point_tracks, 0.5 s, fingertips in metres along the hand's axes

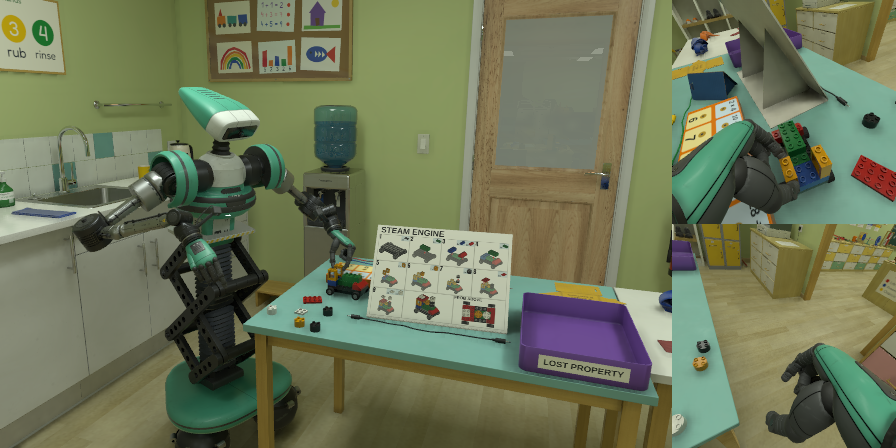R -328 164 1472, 38 85 38, 39 22 -89, 27, tips 15 18 124, 15 76 125, 6 44 74, -10 40 66, -22 39 59. L 12 152 1825, -21 96 -19, -89 -11 44, 15, tips 15 -26 124, 15 -67 125, 7 -45 62, -10 -43 56, -22 -42 51. Base. Camera 655, 1 -97 -23
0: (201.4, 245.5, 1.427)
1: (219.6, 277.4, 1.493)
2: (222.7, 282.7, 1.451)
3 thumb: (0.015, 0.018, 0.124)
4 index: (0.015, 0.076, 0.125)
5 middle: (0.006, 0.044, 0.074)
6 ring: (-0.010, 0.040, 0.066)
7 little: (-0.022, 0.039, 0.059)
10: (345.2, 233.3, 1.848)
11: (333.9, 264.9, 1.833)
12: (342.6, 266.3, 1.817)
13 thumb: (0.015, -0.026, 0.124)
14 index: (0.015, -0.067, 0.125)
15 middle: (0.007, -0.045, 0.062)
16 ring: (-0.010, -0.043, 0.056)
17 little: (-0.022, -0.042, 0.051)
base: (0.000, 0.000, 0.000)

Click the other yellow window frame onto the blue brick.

0: (201.5, 245.5, 1.427)
1: (219.7, 277.5, 1.493)
2: (222.8, 282.8, 1.451)
4 index: (0.015, 0.075, 0.125)
7 little: (-0.021, 0.038, 0.059)
10: (345.1, 233.6, 1.848)
11: (335.6, 265.5, 1.829)
12: (340.8, 266.3, 1.820)
13 thumb: (0.016, -0.044, 0.119)
14 index: (0.017, -0.049, 0.120)
15 middle: (0.007, -0.044, 0.063)
16 ring: (-0.010, -0.044, 0.056)
